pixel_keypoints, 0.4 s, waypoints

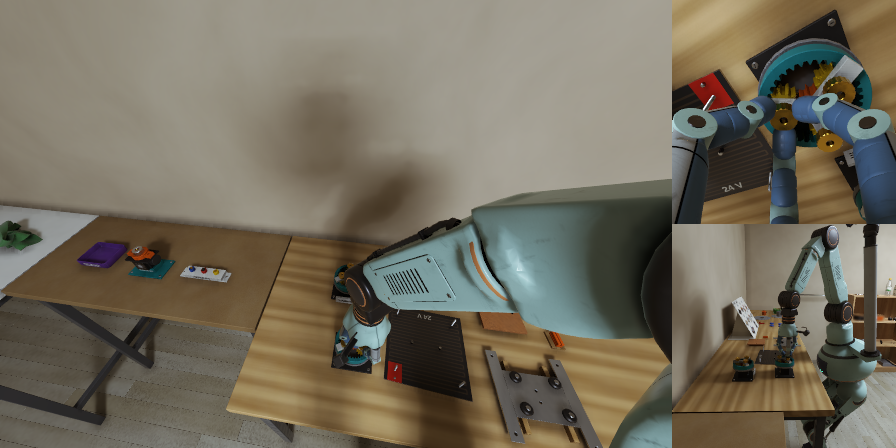R 62 275 554, 1 74 68, -39 -62 68, 14, tips 0 -15 147, 13 8 147, -13 8 146. Base. Camera 669, 0 -74 -68

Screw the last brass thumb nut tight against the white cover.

R530641500524683510527671492t500515493i482489489m517490490
